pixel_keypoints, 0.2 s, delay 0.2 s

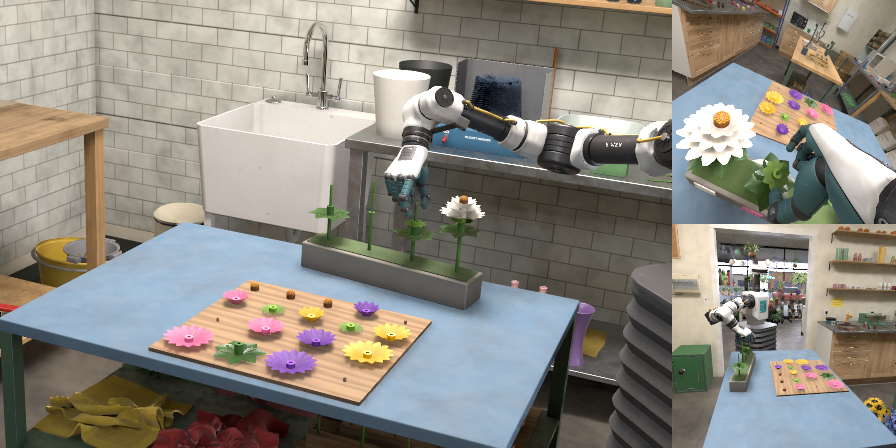R 169 -27 2087, 12 97 20, -52 23 -82, 37, tips 16 11 113, 15 83 114, 7 44 74, -10 41 63, -21 38 58. Base. Camera 1702, 6 -95 -32

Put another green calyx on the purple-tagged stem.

R567363473580444475565453472t500500500i500500500m500500500r500500502l500501501 B500500500
